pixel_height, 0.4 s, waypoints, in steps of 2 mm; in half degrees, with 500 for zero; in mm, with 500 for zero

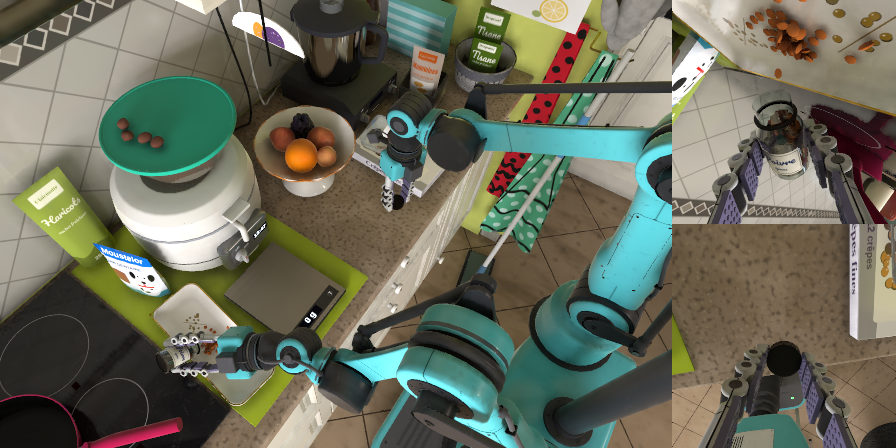R 124 848 613, 0 100 0, 85 0 52, 34. L -317 872 267, -94 34 8, 18 68 -71, 40. Camera 1848, -1 84 54, 100 2 0

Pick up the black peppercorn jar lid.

R409160531501506500491 L174355490494502501491
